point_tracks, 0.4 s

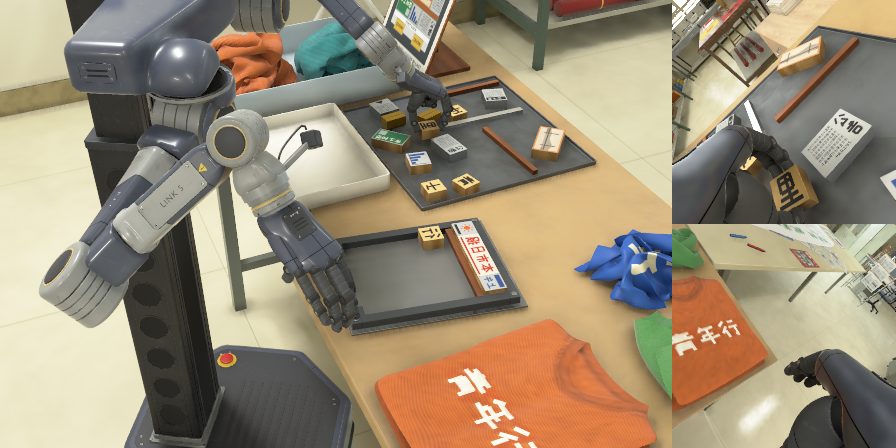R -23 94 1208, 4 80 60, 72 39 -57, 96, tips 15 -12 123, 21 106 124, 4 106 125, -13 107 122, -28 104 102. L 204 -219 1994, 4 80 60, -97 17 -16, 36, tips 15 -21 124, 24 -72 125, 6 -72 125, -10 -40 59, -21 -40 53. Base. Camera 1063, -4 -80 -60
0: (312.9, 221.5, 1.136)
1: (287.7, 274.8, 1.241)
2: (349.2, 312.7, 1.175)
3: (0.015, -0.012, 0.123)
4: (0.021, 0.106, 0.124)
5: (0.004, 0.106, 0.125)
6: (-0.013, 0.107, 0.122)
7: (-0.028, 0.104, 0.102)
10: (428.8, 75.2, 1.922)
11: (415.5, 125.7, 1.989)
12: (439.4, 121.9, 1.998)
13: (0.015, -0.021, 0.124)
14: (0.024, -0.072, 0.125)
15: (0.006, -0.072, 0.125)
16: (-0.010, -0.040, 0.059)
17: (-0.021, -0.040, 0.053)
base: (0.000, 0.000, 0.000)

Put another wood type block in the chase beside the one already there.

0: (312.4, 221.7, 1.136)
1: (287.3, 274.9, 1.241)
2: (348.8, 312.9, 1.175)
10: (438.3, 61.5, 1.849)
11: (427.4, 114.2, 1.917)
12: (445.8, 111.4, 1.924)
13: (0.016, -0.032, 0.122)
14: (0.023, -0.065, 0.124)
15: (0.006, -0.067, 0.124)
16: (-0.010, -0.041, 0.057)
17: (-0.021, -0.041, 0.051)
